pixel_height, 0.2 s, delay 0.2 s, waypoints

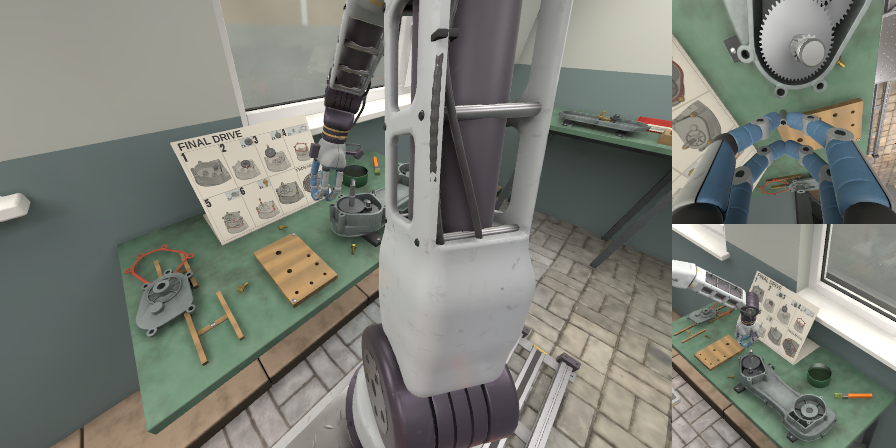R -39 344 535, -22 97 -9, 39 1 -92, 4, tips 19 -10 146, 18 10 146, -18 6 146, -18 -4 146. Base. Head -39 40. Camera 490, 0 64 77, 100 0 0

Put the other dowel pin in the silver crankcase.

R326194135501505499496t500514494i500480490m500483490r500518490 B500501500 E502500
